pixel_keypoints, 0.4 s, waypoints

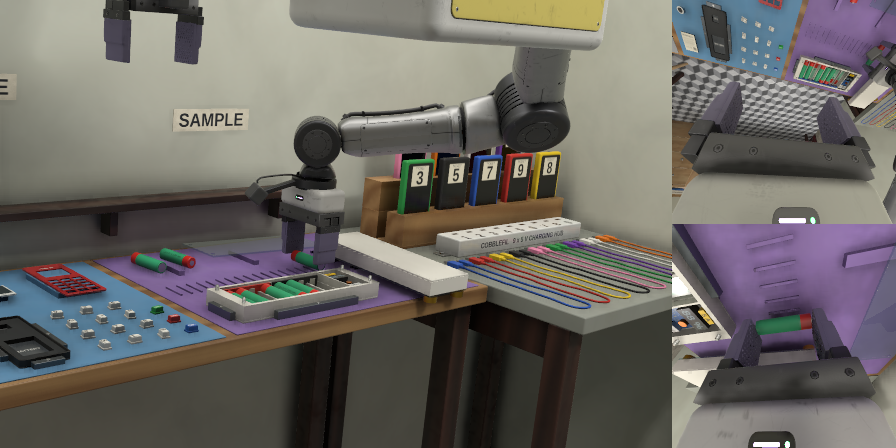R -43 41 1478, -9 97 22, -68 -22 70, 64. L -230 -215 1183, -9 97 22, 68 -10 73, 94. Base. Camera 405, 9 -97 -22

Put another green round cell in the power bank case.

R465405439474533442443516439 L322117500 B500500500
